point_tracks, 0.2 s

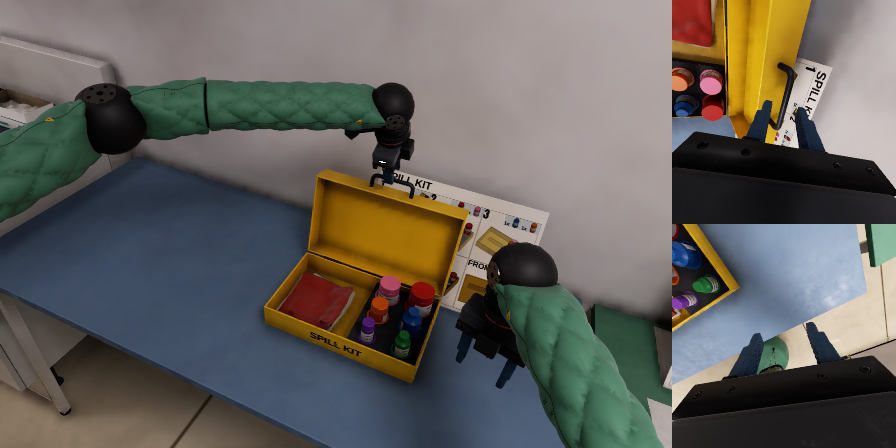R 237 232 746, -6 79 61, 77 43 -47, 60. L 129 -119 1054, 11 50 86, 40 -81 42, 34. Base. Camera 1634, 6 -79 -61
0: (501.9, 316.9, 0.672)
1: (458.7, 351.7, 0.765)
2: (504.1, 380.3, 0.727)
10: (390.7, 136.3, 0.951)
11: (395.3, 162.1, 1.065)
12: (387.2, 180.0, 1.042)
base: (0.000, 0.000, 0.000)

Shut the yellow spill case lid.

0: (501.9, 316.9, 0.673)
1: (458.7, 351.7, 0.765)
2: (504.1, 380.2, 0.727)
10: (391.0, 141.8, 0.965)
11: (395.5, 166.7, 1.079)
12: (387.5, 184.4, 1.057)
